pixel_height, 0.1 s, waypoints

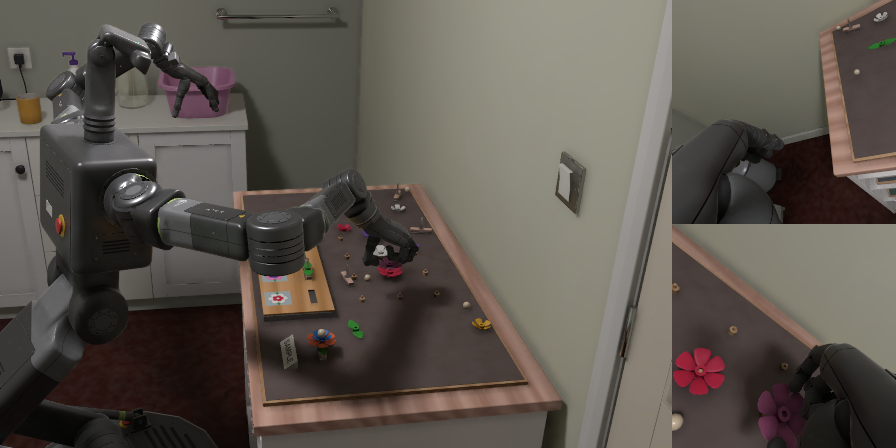R 133 806 1472, 1 100 0, 99 -1 15, 28, tips 16 17 107, 16 77 107, 7 44 69, -10 41 63, -21 40 57. L -368 629 2009, 0 100 0, -84 0 -54, 96, tips 15 12 123, 21 -106 124, 4 -106 125, -13 -107 122, -28 -104 102. Base. Camera 893, 1 43 90, 100 -2 0

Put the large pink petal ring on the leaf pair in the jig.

R332250102499499500497t500502500i500498500m500500500r500500500l500500500 L195109264500500500500 B500500500
